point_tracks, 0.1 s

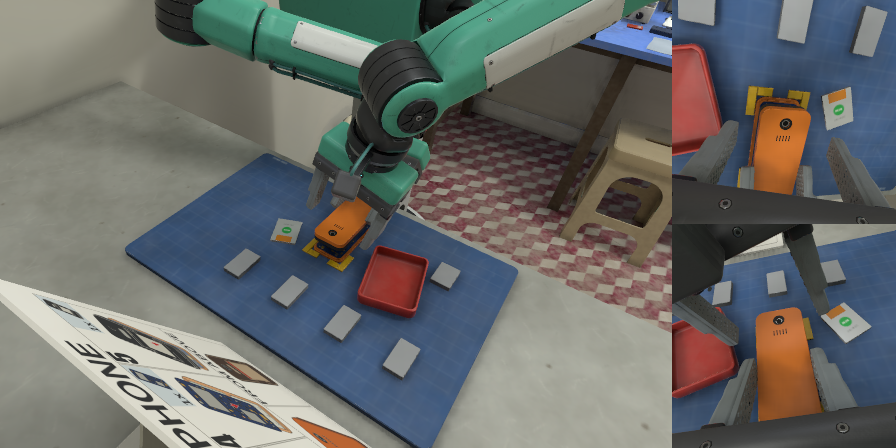R 28 -23 644, -49 87 -11, -83 -42 38, 47. L 7 -7 602, -28 60 75, -78 -59 19, 80. Camera 468, 6 -73 -68
0: (394.6, 135.6, 0.658)
1: (374.9, 216.8, 0.632)
2: (334.8, 197.6, 0.657)
10: (370.6, 152.8, 0.512)
11: (311.1, 196.1, 0.611)
12: (370.5, 240.6, 0.592)

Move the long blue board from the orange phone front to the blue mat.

0: (390.1, 133.0, 0.661)
1: (367.3, 212.3, 0.636)
2: (333.4, 196.1, 0.658)
10: (371.9, 151.3, 0.514)
11: (321.6, 203.2, 0.609)
12: (362.8, 233.5, 0.595)
